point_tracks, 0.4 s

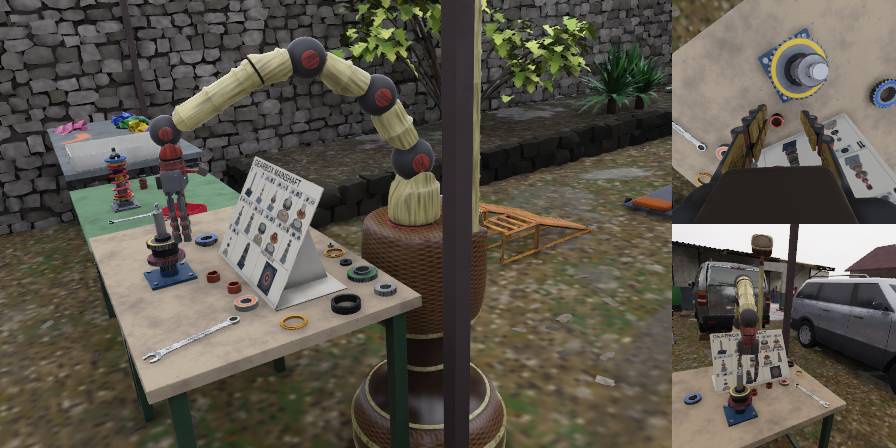R -419 19 1537, 8 93 35, -5 -34 94, 54. Base. Camera 670, -7 -93 -35
0: (175.8, 188.3, 1.495)
1: (180.8, 234.6, 1.502)
2: (186.2, 225.1, 1.571)
base: (0.000, 0.000, 0.000)

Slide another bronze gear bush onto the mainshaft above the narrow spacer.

0: (199.1, 210.3, 1.497)
1: (206.1, 256.2, 1.505)
2: (206.7, 246.1, 1.574)
